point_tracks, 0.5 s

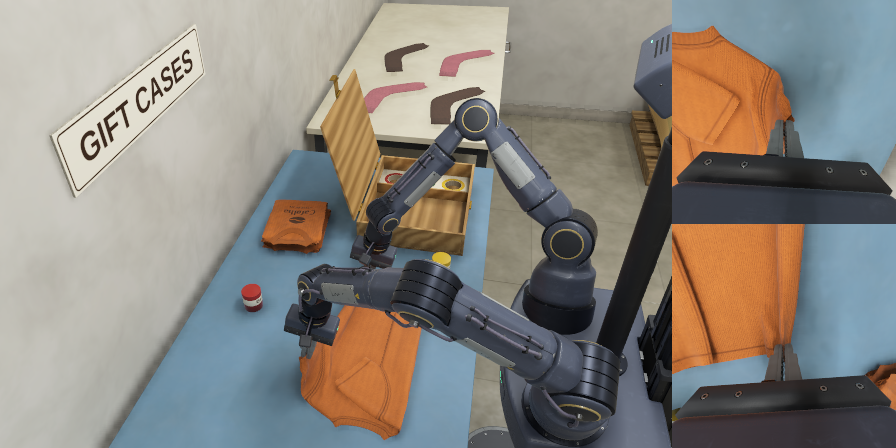R 84 147 1568, -14 75 65, -94 -31 15, 2. L -65 290 1325, -14 75 64, -95 -28 12, 3. Base. Camera 1113, -5 -79 -61
0: (374.4, 245.1, 1.491)
1: (370.0, 278.8, 1.566)
2: (362.1, 276.1, 1.570)
10: (312.3, 316.2, 1.248)
11: (301.6, 349.2, 1.326)
12: (311.0, 352.2, 1.323)
base: (0.000, 0.000, 0.000)

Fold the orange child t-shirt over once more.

0: (386.0, 245.7, 1.481)
1: (375.2, 278.1, 1.558)
2: (368.4, 275.0, 1.560)
10: (338.5, 314.9, 1.222)
11: (320.3, 346.4, 1.300)
12: (330.7, 350.6, 1.299)
